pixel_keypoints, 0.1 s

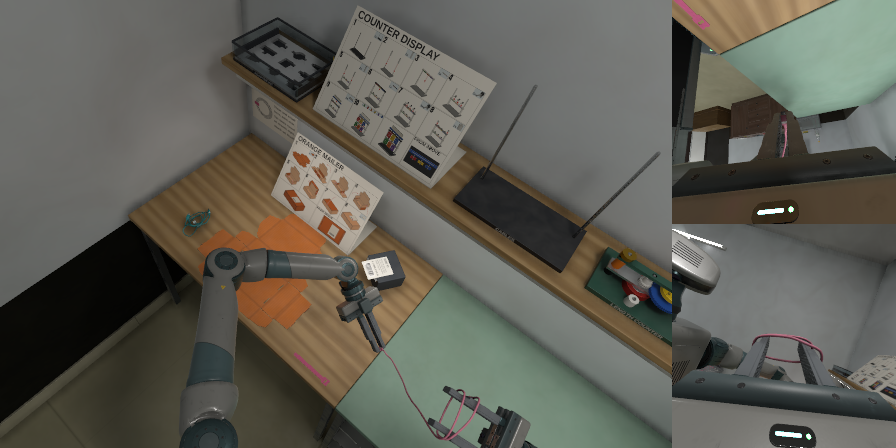R 199 341 821, -81 -57 -15, 51 -81 29, 53. L 125 362 1319, 40 91 13, 82 -42 40, 11. Base. Camera 2308, 11 -56 -82

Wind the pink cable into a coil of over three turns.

R655822501596806500614746502 L525626500544676499538681502 B500500500
